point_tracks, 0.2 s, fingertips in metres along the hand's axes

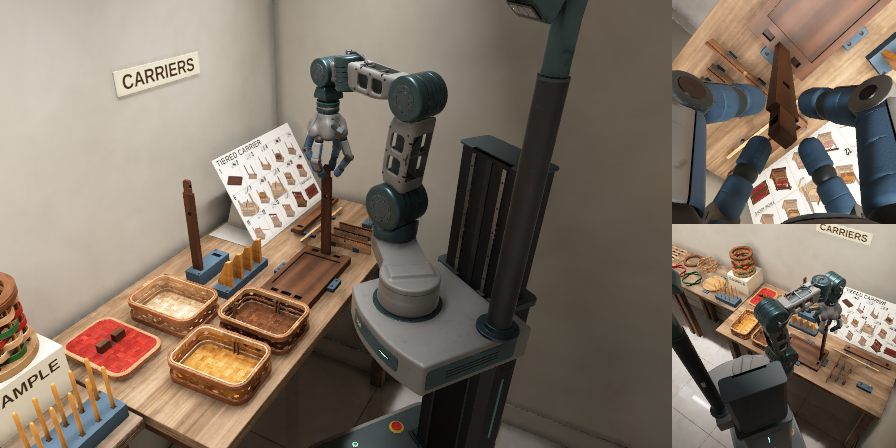R -25 -151 1398, -3 87 49, -89 -24 38, 43, tips 0 -32 157, 28 0 157, 0 30 157, -28 0 157. Base. Camera 1646, 2 -87 -49
0: (326.6, 125.0, 1.340)
1: (336.0, 169.9, 1.386)
2: (315.6, 165.3, 1.410)
3 thumb: (0.000, -0.032, 0.157)
4 index: (0.028, 0.000, 0.157)
5 middle: (0.000, 0.030, 0.157)
6 ring: (-0.028, 0.000, 0.157)
base: (0.000, 0.000, 0.000)

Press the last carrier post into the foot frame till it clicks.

0: (321.1, 111.9, 1.315)
1: (330.3, 158.0, 1.362)
2: (310.7, 153.7, 1.385)
3 thumb: (0.000, -0.030, 0.157)
4 index: (0.030, 0.000, 0.157)
6 ring: (-0.030, 0.000, 0.157)
